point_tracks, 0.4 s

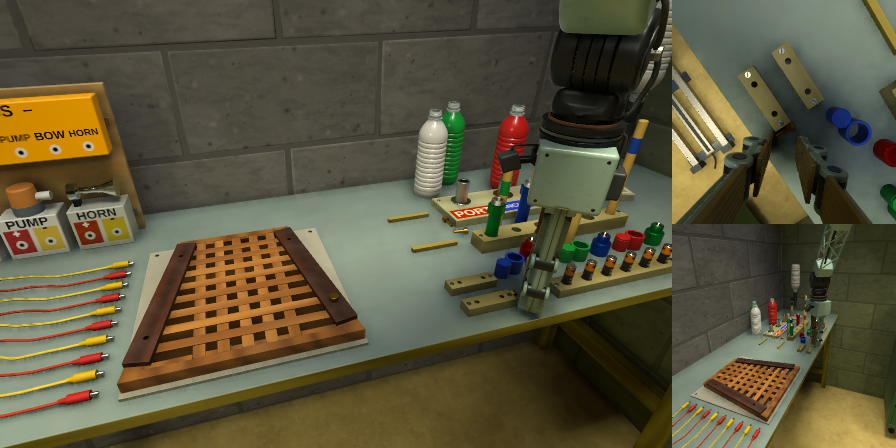R 303 100 612, 2 87 50, 44 -46 77, 33. Base. Camera 429, -2 -87 -50
0: (552.4, 219.9, 0.552)
1: (531.5, 298.3, 0.591)
2: (533.5, 278.3, 0.632)
base: (0.000, 0.000, 0.000)

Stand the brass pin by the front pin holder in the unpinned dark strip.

0: (550.7, 222.0, 0.559)
1: (530.3, 299.2, 0.598)
2: (532.3, 279.3, 0.639)
base: (0.000, 0.000, 0.001)
